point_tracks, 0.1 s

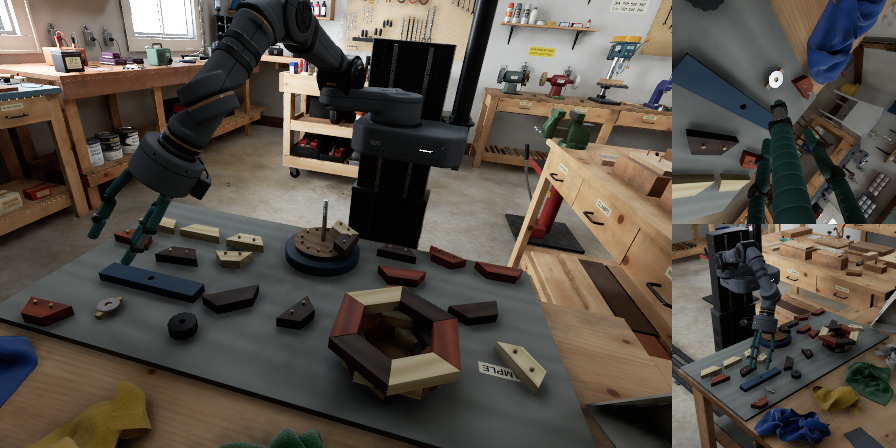R -376 31 618, -61 75 25, -15 20 -97, 66. Base. Camera 459, 8 -88 -47
0: (153.0, 187.0, 0.588)
1: (136.9, 234.8, 0.660)
2: (100.6, 246.9, 0.576)
base: (0.000, 0.000, 0.000)

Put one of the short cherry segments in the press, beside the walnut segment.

0: (116.6, 215.3, 0.562)
1: (97.0, 260.8, 0.627)
2: (51.9, 273.8, 0.543)
